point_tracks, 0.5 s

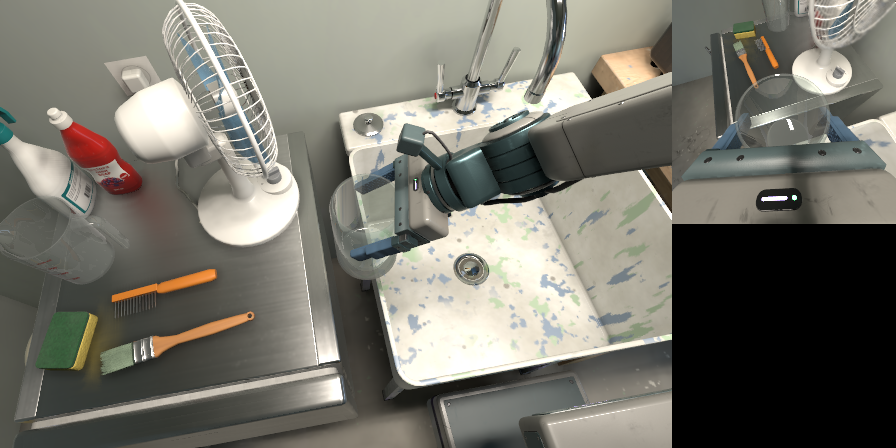R 38 -7 541, -70 29 65, 8 -88 47, 98. Camera 1515, -7 -47 -88
0: (436.0, 188.1, 0.462)
1: (360.1, 256.2, 0.513)
2: (363.8, 183.2, 0.569)

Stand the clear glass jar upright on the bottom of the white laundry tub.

0: (503.6, 158.3, 0.500)
1: (420.6, 211.3, 0.561)
2: (430.4, 154.1, 0.609)
